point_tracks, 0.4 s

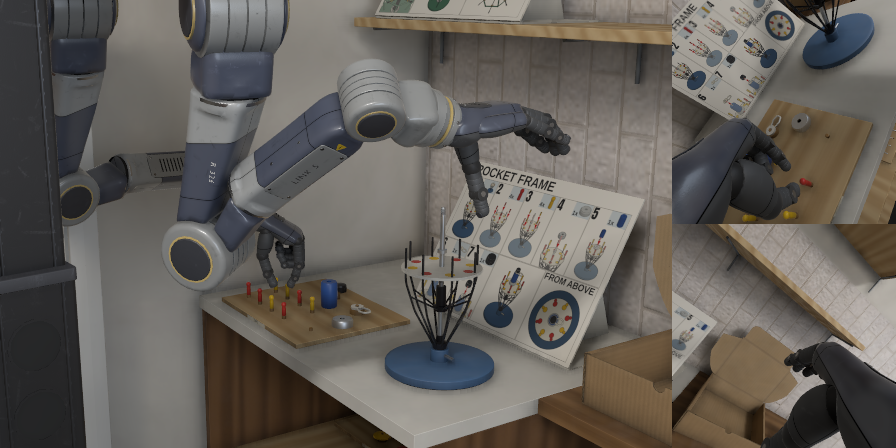R 216 -58 1146, 50 73 47, 72 -65 24, 96, tips 15 -12 123, 21 106 124, 4 106 125, -13 107 122, -28 104 102. L -97 102 1725, 0 97 24, -100 0 2, 7, tips 15 -31 124, 15 -62 126, 6 -44 74, -10 -40 66, -21 -39 60. Base. Camera 597, 0 -97 -24
0: (470.1, 96.4, 1.090)
1: (481.1, 206.1, 1.132)
2: (545.5, 144.5, 1.160)
3: (0.015, -0.012, 0.123)
4: (0.021, 0.106, 0.124)
5: (0.004, 0.106, 0.125)
6: (-0.013, 0.107, 0.122)
7: (-0.028, 0.104, 0.102)
10: (280.5, 215.1, 1.696)
11: (274.0, 279.4, 1.725)
12: (288.8, 279.5, 1.725)
13: (0.015, -0.031, 0.124)
14: (0.015, -0.062, 0.126)
15: (0.006, -0.044, 0.074)
16: (-0.010, -0.040, 0.066)
17: (-0.021, -0.039, 0.060)
base: (0.000, 0.000, 0.000)

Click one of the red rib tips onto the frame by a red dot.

0: (470.2, 96.5, 1.091)
1: (481.2, 206.2, 1.132)
2: (545.6, 144.5, 1.161)
10: (280.9, 224.7, 1.701)
11: (274.4, 288.5, 1.730)
12: (289.1, 289.0, 1.727)
14: (0.015, -0.062, 0.125)
15: (0.006, -0.044, 0.075)
16: (-0.010, -0.040, 0.065)
17: (-0.021, -0.040, 0.059)
